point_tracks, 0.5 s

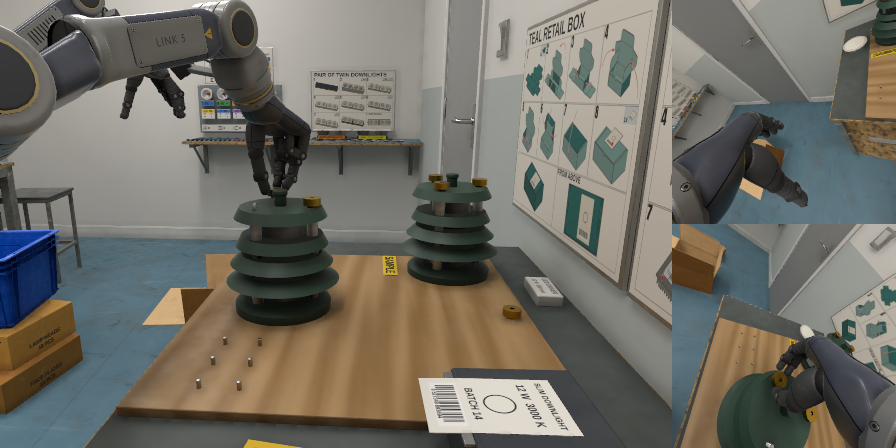R -95 -62 768, 0 97 24, 50 -21 84, 25, tips 15 26 124, 24 67 125, 5 66 124, -10 42 56, -22 41 51. L -384 -234 1057, 0 97 24, -79 15 -60, 96, tips 15 12 123, 21 -106 124, 4 -106 125, -13 -107 122, -28 -104 102. Base. Camera 321, 0 -97 -25
0: (269.9, 101.5, 0.739)
1: (263.5, 184.4, 0.749)
2: (281.4, 180.2, 0.787)
3: (0.015, 0.026, 0.124)
4: (0.024, 0.067, 0.125)
5: (0.005, 0.066, 0.124)
6: (-0.010, 0.042, 0.056)
7: (-0.022, 0.041, 0.051)
10: (147.3, 51.7, 1.028)
11: (123.9, 112.4, 1.022)
12: (179.4, 111.3, 1.092)
13: (0.015, 0.012, 0.123)
14: (0.021, -0.106, 0.124)
15: (0.004, -0.106, 0.125)
16: (-0.013, -0.107, 0.122)
17: (-0.028, -0.104, 0.102)
base: (0.000, 0.000, 0.000)

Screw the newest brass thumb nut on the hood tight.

0: (271.0, 102.0, 0.737)
1: (279.1, 185.2, 0.746)
2: (268.1, 180.9, 0.786)
5: (0.006, 0.067, 0.125)
6: (-0.010, 0.041, 0.062)
7: (-0.021, 0.039, 0.056)
10: (147.5, 51.5, 1.027)
11: (124.1, 112.2, 1.021)
12: (179.5, 111.2, 1.091)
